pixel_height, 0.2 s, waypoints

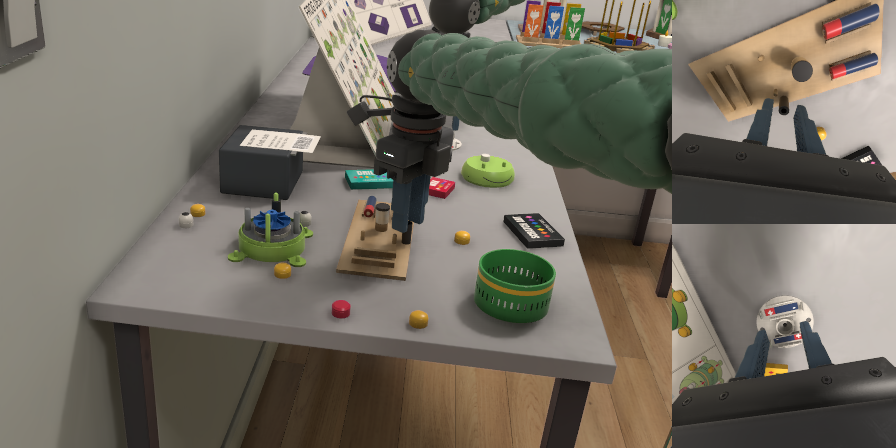R 219 432 1304, 1 100 0, 100 -1 -5, 39. L 117 430 882, 0 100 0, 67 0 75, 27. Camera 474, 2 45 89, 100 -4 0

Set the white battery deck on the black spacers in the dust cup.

R441121042 L408219042
